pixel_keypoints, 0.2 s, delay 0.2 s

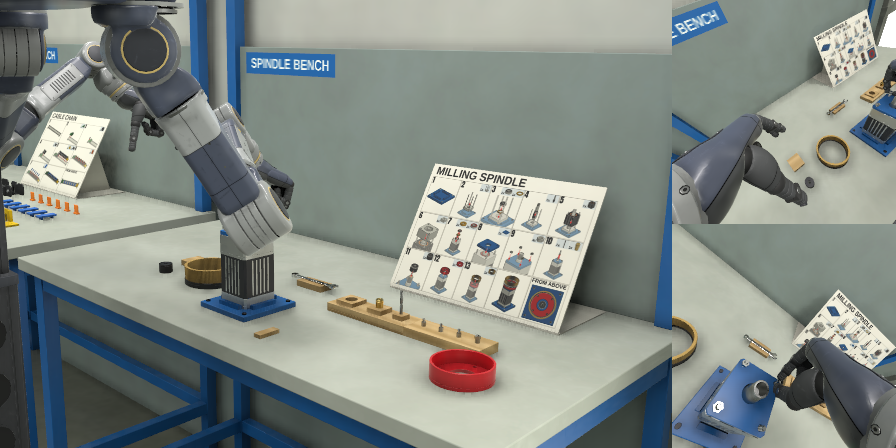R -135 -6 1602, 2 96 26, 70 -20 68, 0, tips 15 36 124, 16 56 126, 7 45 63, -10 43 56, -22 42 51. L -415 -182 1828, 16 98 -8, -86 10 -50, 96, tips 15 8 124, 24 -102 126, 6 -102 125, -10 -40 66, -21 -40 59. Base. Camera 1382, 1 -98 -22

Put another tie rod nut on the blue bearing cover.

R430411501428499500437495502t501509497i502490496m500500500r500500500l500500500 L313305500296383501343379499t500500500i500501500m500499500r500499499l499500500 B500500500
